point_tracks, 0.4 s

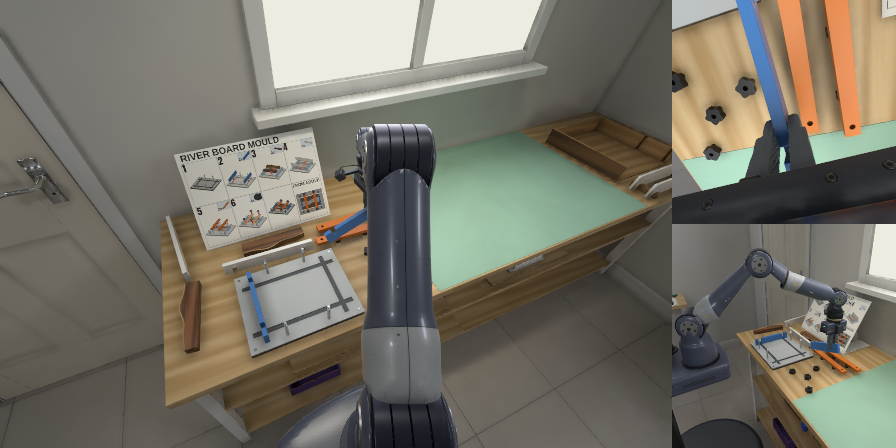R 99 -42 913, 4 73 68, -42 -60 68, 12. Base. Camera 1524, 0 -71 -71
0: (369.6, 175.3, 0.831)
1: (370.9, 212.0, 0.902)
2: (365.6, 205.9, 0.924)
base: (0.000, 0.000, 0.000)

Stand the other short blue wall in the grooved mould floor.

0: (355.7, 185.9, 0.823)
1: (359.1, 222.0, 0.892)
2: (353.7, 219.6, 0.903)
